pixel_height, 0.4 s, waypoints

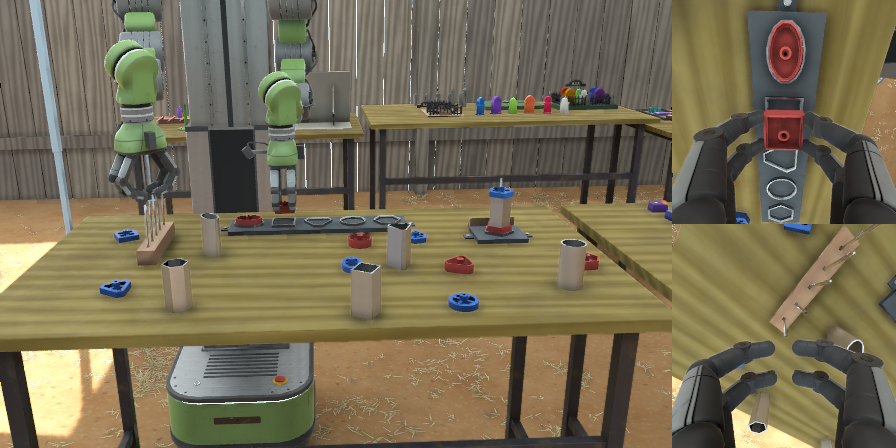R -379 337 1227, 1 100 0, 74 0 67, 16, tips 18 -16 131, 18 16 130, -18 16 130, -18 -16 131. L -126 415 1446, 0 100 0, -4 0 100, 39, tips 18 27 146, 18 -28 146, -18 -28 146, -18 27 146. Base. Camera 478, 0 31 95, 100 2 0

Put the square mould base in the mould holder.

R145198138500500500499t500499500i500500500m500500500r500501500 L282204058500501500485t500478492i500533486m500533486r500467487 B500500500
